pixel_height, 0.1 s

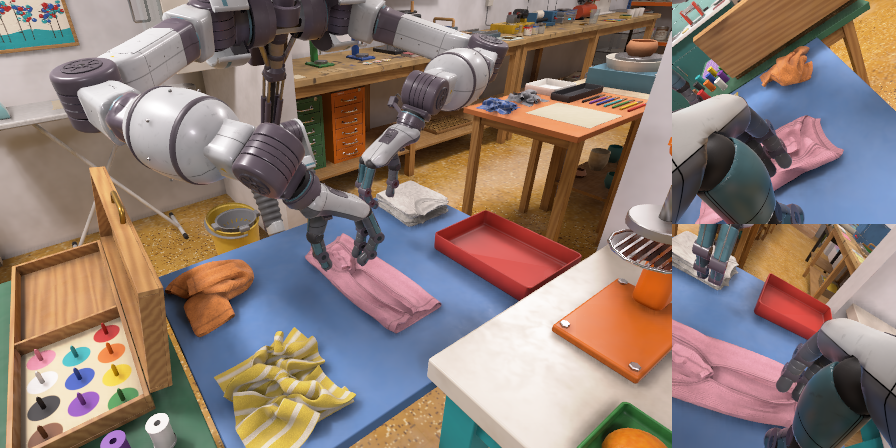R -7 445 624, 0 100 1, 92 -1 39, 44, tips 21 26 153, 30 90 155, 6 90 155. L 86 455 887, 1 100 0, 79 -1 62, 44, tips 21 -26 153, 30 -90 155, 6 -90 154. Base. Camera 585, -2 51 86, 100 5 0

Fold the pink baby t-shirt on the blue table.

R341255141500501500501t500500500i500499500m500500500 L379193131500499500500t500499500i500500500m500500500 B500500500
